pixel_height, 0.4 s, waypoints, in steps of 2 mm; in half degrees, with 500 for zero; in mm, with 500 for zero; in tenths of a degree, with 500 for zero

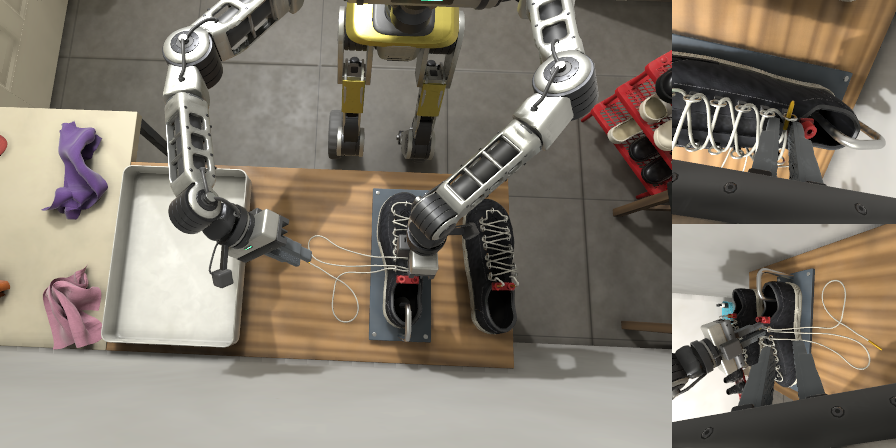R -72 768 81, 69 67 -28, -72 66 -21, 20. L 152 893 73, -1 95 -32, -5 -32 -95, 11. Base. Camera 1866, -1 98 18, 100 1 0

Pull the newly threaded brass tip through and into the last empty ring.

R298256549 L413266488499500500502
